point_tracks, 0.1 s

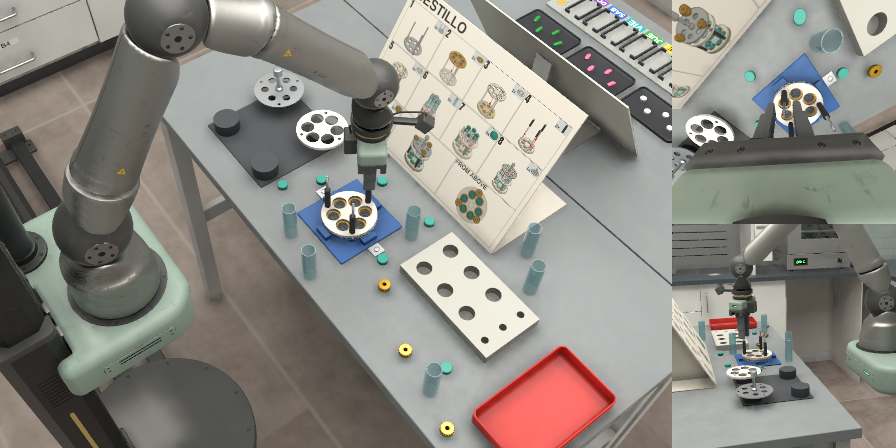R 58 -84 1364, 0 58 81, 2 81 -58, 24. Base. Camera 2004, 0 -59 -81
0: (370.4, 128.9, 1.266)
1: (367.2, 165.8, 1.377)
2: (368.4, 185.2, 1.351)
base: (0.000, 0.000, 0.000)

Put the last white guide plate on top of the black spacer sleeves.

0: (368.8, 106.9, 1.237)
1: (365.5, 146.5, 1.347)
2: (367.1, 165.9, 1.321)
